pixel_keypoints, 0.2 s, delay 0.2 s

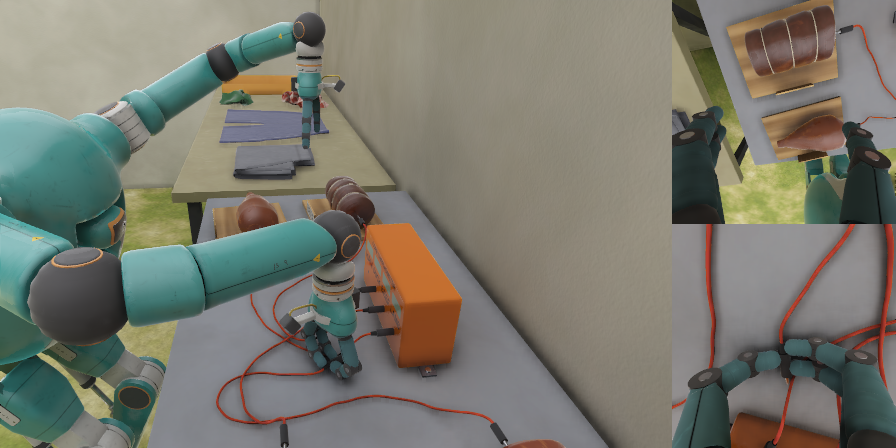R -8 227 704, -3 90 44, -59 -37 72, 5, tips 0 -12 129, 12 9 130, -12 13 129. L -65 -220 1086, -2 90 44, -6 44 -89, 126, tips 0 75 145, 12 -74 147, -12 -74 147. Base. Camera 517, 3 -90 -45

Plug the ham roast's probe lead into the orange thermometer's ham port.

R496618496498717498491706493t500511493i500491495m500490496 L473289500 B500500500
